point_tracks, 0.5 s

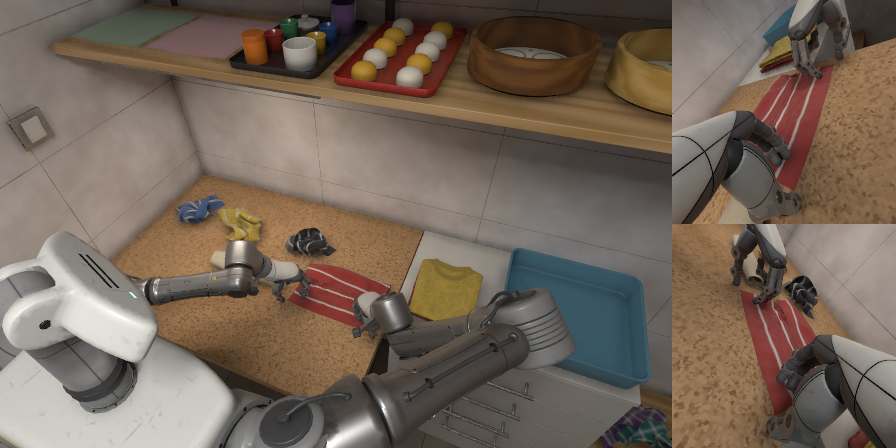R 84 279 1132, 6 72 69, -35 -63 69, 44, tips 14 21 134, 26 81 135, 7 81 136, -11 44 72. L -129 214 1216, 5 72 69, -94 28 -22, 44, tips 14 -21 134, 25 -81 135, 7 -80 135, -11 -43 71. Base. Camera 1806, -5 -72 -69
0: (365.1, 298.2, 1.049)
1: (370.2, 333.7, 1.109)
2: (360.7, 315.0, 1.154)
3: (0.014, 0.021, 0.134)
4: (0.026, 0.081, 0.135)
5: (0.007, 0.081, 0.136)
6: (-0.011, 0.044, 0.072)
10: (286.0, 269.0, 1.133)
11: (281.0, 298.7, 1.209)
12: (301.7, 291.9, 1.223)
13: (0.014, -0.021, 0.134)
14: (0.025, -0.081, 0.135)
15: (0.007, -0.080, 0.135)
16: (-0.011, -0.043, 0.071)
base: (0.000, 0.000, 0.000)

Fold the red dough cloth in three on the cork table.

0: (365.1, 298.7, 1.050)
1: (369.9, 333.8, 1.112)
2: (360.9, 315.8, 1.155)
3: (0.015, 0.024, 0.134)
4: (0.026, 0.080, 0.135)
5: (0.007, 0.080, 0.135)
6: (-0.011, 0.044, 0.071)
10: (286.5, 270.1, 1.137)
11: (281.4, 299.6, 1.212)
12: (301.6, 293.0, 1.227)
13: (0.014, -0.023, 0.134)
14: (0.026, -0.079, 0.135)
15: (0.007, -0.080, 0.136)
16: (-0.011, -0.043, 0.070)
